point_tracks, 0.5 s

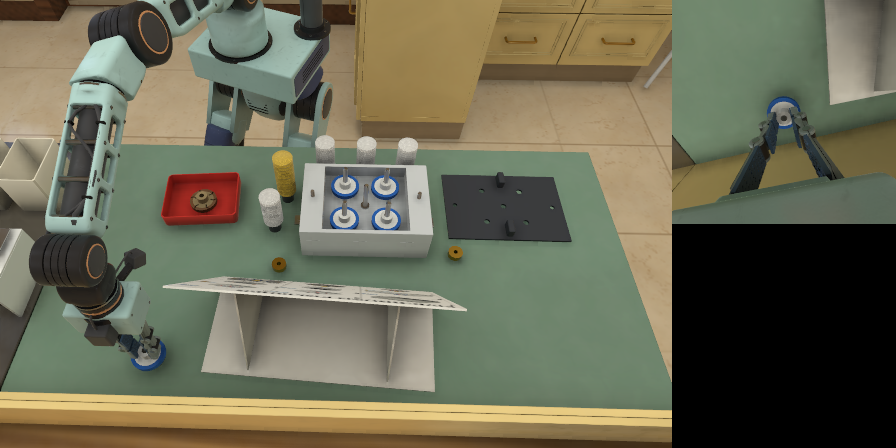R -335 214 815, 0 60 80, 100 3 -2, 23. Camera 858, 0 -56 -83
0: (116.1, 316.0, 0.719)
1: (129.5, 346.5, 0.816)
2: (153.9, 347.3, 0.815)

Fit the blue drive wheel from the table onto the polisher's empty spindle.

0: (123.6, 252.3, 0.704)
1: (143.0, 291.1, 0.800)
2: (154.7, 291.4, 0.800)
